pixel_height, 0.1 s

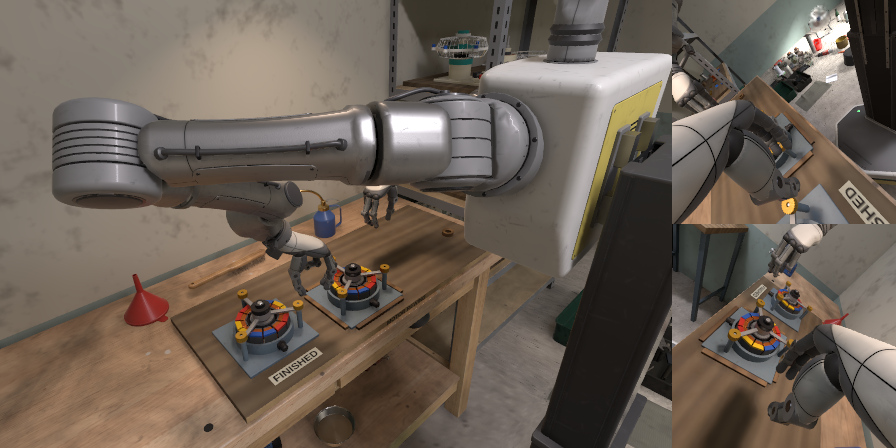R 109 538 1025, 0 100 0, -80 0 -60, 40, tips 14 22 134, 25 79 136, 6 79 135, -11 44 71. L -72 536 714, 0 100 0, -87 0 -50, 40, tips 14 -23 134, 25 -78 136, 6 -79 135, -11 -44 71. Base. Camera 709, -2 47 88, 100 4 0

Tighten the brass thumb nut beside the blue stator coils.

done
